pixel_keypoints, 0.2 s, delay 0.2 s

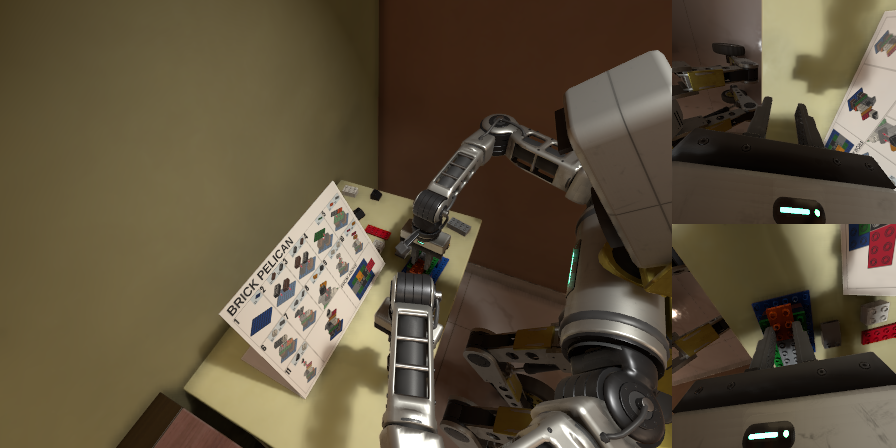R 226 101 947, 8 67 74, -81 -38 44, 24. L 135 248 705, 8 67 73, -82 -38 44, 33. Base. Camera 851, -8 -67 -73

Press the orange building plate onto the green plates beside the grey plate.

R589511502588557507581553496 L570641502554674502578694502 B500500500
